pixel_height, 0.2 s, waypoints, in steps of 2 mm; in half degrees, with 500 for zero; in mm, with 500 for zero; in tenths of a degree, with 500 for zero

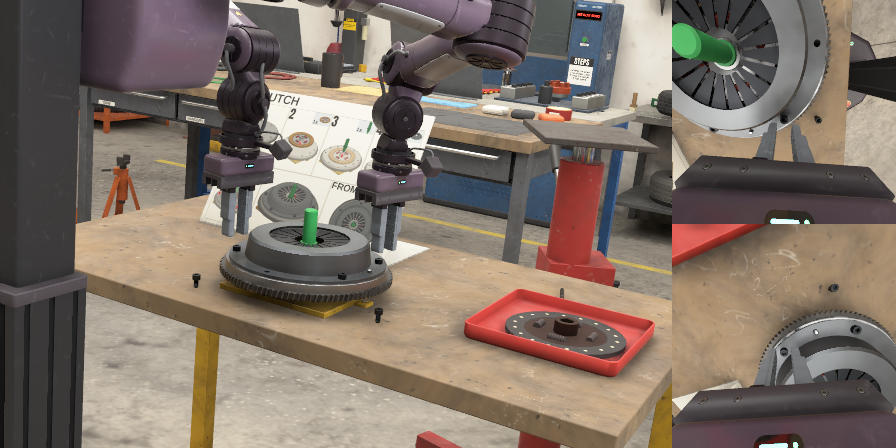R 114 405 1508, 0 100 0, -71 0 -70, 20. L -128 404 1523, 0 100 0, -69 0 -72, 20. Base. Camera 1296, 2 24 97, 100 -9 0

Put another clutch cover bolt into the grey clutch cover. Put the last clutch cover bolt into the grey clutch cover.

R385227461500501500500 L227210461500480500500 B500500500
